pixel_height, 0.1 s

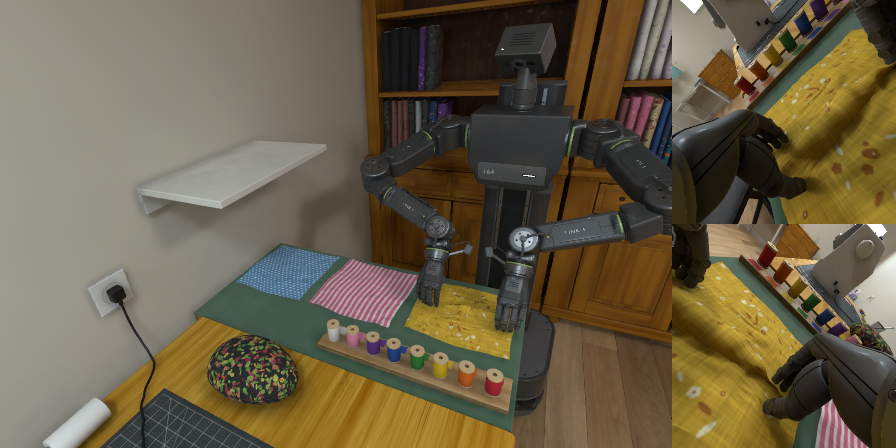R 212 659 785, -1 100 -3, -45 -4 -89, 16, tips 12 12 105, 18 41 105, 3 40 106, -10 41 103, -23 44 92. L 363 660 708, -1 100 0, 53 1 85, 49, tips 12 -9 104, 18 -71 105, 3 -71 105, -10 -71 102, -23 -73 92. Base. Camera 673, -4 45 89, 100 9 0

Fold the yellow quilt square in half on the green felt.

R433303010500500500484t503531491i498487494m501494496r500497500l500496500 L502319009500500500484t501493500i500500499m500500500r500499500l500500500 B500500500
